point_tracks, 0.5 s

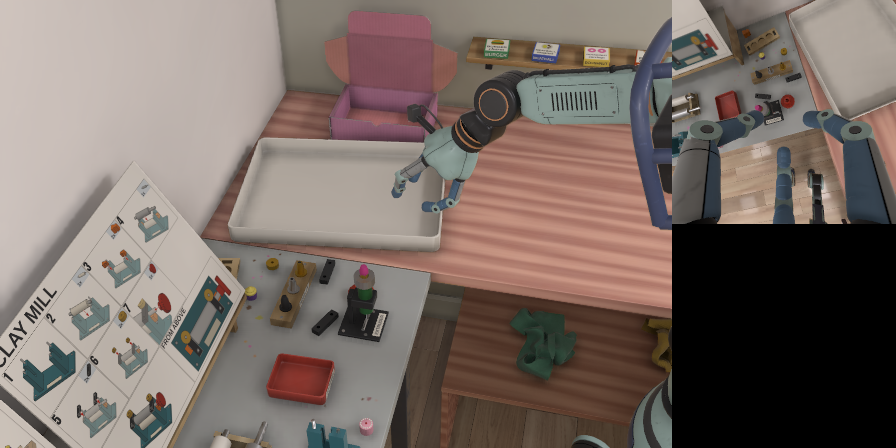R 134 -57 1429, -48 52 71, 81 -6 59, 51, tips 0 -35 146, 28 17 147, -29 16 147. Base. Camera 1196, -7 -75 -66
0: (453.9, 148.6, 1.344)
1: (397.5, 190.2, 1.408)
2: (428.6, 188.8, 1.450)
3: (0.000, -0.035, 0.146)
4: (0.028, 0.017, 0.147)
5: (-0.029, 0.016, 0.147)
base: (0.000, 0.000, 0.000)

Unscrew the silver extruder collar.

0: (406.0, 169.5, 1.355)
1: (363.5, 216.7, 1.430)
2: (403.9, 218.4, 1.453)
3: (0.000, -0.035, 0.147)
4: (0.030, 0.018, 0.147)
5: (-0.031, 0.017, 0.147)
